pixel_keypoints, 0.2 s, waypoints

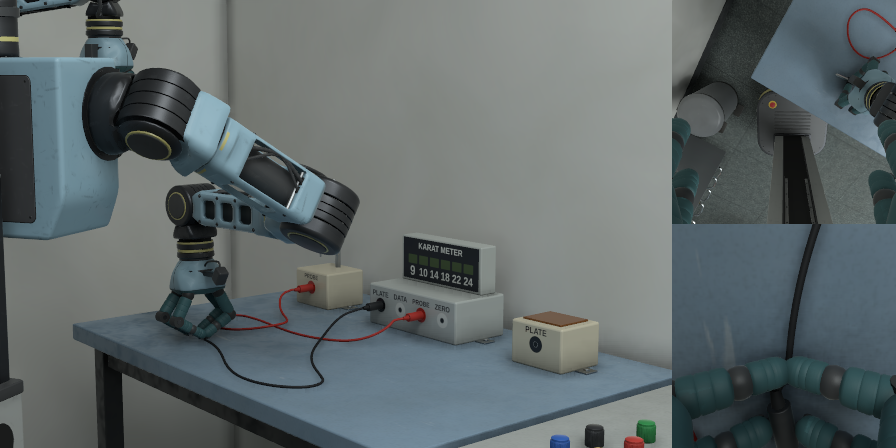R -220 188 1795, 4 100 9, -81 8 -57, 0, tips 19 -4 111, 19 7 112, -19 14 109, -19 -15 109. L -377 -172 1829, 0 99 14, 93 5 -36, 112, tips 19 66 131, 19 -66 131, -19 -66 131, -19 66 131. Base. Camera 435, 0 -99 -14

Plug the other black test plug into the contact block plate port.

R361546499370654499359657499t500506495i500491493m500493496r500507496 L270234500307344500238343500
